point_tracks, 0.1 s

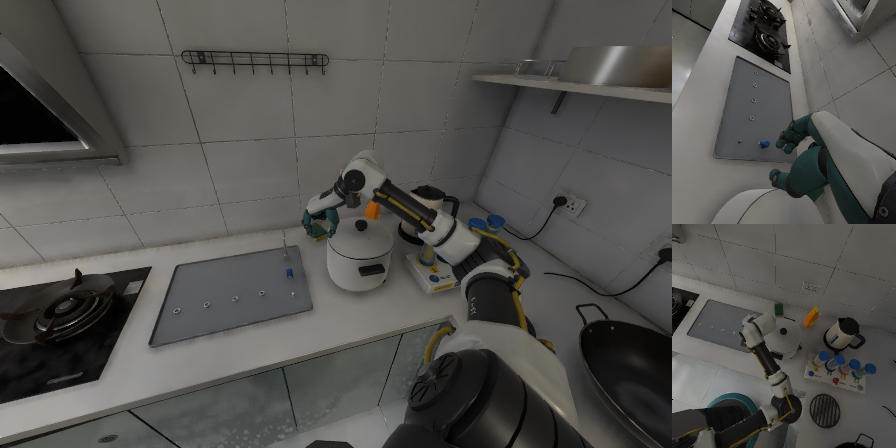R -40 24 655, -2 79 62, -99 -11 11, 29, tips 15 25 124, 24 69 125, 6 69 126, -10 40 66, -22 39 60. Base. Head -45 34. Camera 1466, 2 -81 -58
0: (319.6, 194.6, 0.580)
1: (329.4, 232.8, 0.652)
2: (312.0, 230.8, 0.657)
3: (0.015, 0.025, 0.124)
4: (0.024, 0.069, 0.125)
5: (0.006, 0.069, 0.126)
6: (-0.010, 0.040, 0.066)
7: (-0.022, 0.039, 0.060)
base: (0.000, 0.000, 0.000)
head: (-0.787, 0.591)

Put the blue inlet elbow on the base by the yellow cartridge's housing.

0: (313.8, 193.3, 0.591)
1: (323.7, 232.9, 0.655)
2: (308.1, 228.4, 0.671)
4: (0.024, 0.070, 0.125)
5: (0.006, 0.070, 0.125)
7: (-0.021, 0.040, 0.060)
head: (-0.786, 0.592)
